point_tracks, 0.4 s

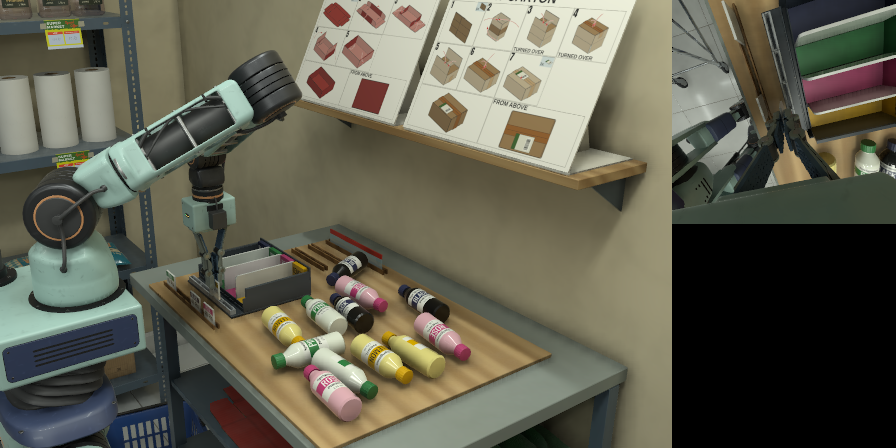R -260 115 1569, 0 93 36, 83 -21 53, 3. Base. Camera 726, -1 -94 -34
0: (209.0, 224.5, 1.526)
1: (207.8, 278.4, 1.563)
2: (217.5, 275.8, 1.575)
base: (0.000, 0.000, 0.000)

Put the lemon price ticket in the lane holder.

0: (221.1, 227.2, 1.510)
1: (220.4, 281.5, 1.547)
2: (229.0, 279.1, 1.558)
